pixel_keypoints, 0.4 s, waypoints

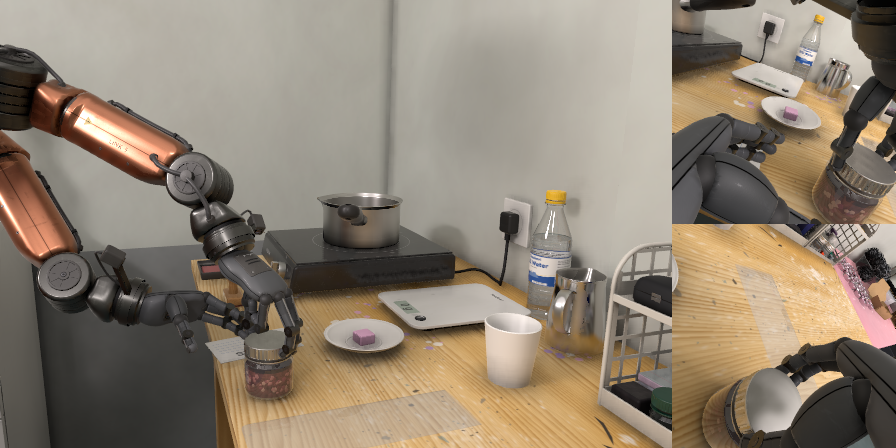R -84 145 721, 0 98 22, 77 14 -63, 51, tips 13 8 104, 21 71 105, 5 72 105, -8 35 47. L -152 145 766, 73 50 -47, -61 16 -78, 81, tips 13 10 103, 18 -89 104, 3 -89 105, -11 -90 102. Camera 362, 1 -98 -21

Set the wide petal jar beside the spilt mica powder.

R431537501417666495449685508t503536490i498483498m500480495r500500500 L346603485373698485427663482t500487503i500507502m500504500r500505500
